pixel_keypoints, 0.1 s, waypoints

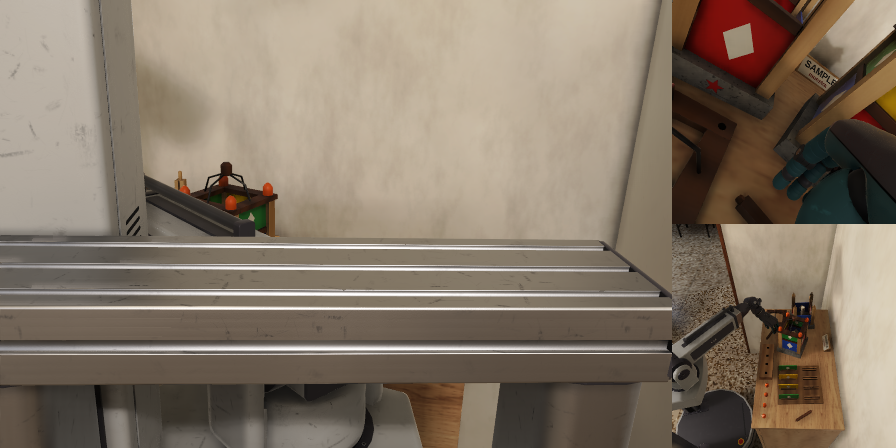R -339 119 1162, -2 95 33, 43 -28 86, 36, tips 15 21 122, 21 73 123, 4 73 123, -12 74 119, -27 75 108. Base. Camera 1492, 3 -95 -33

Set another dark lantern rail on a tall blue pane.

R312506501308605503326590499t500499500i500500500m500499500r500499500l500500500 B500500500
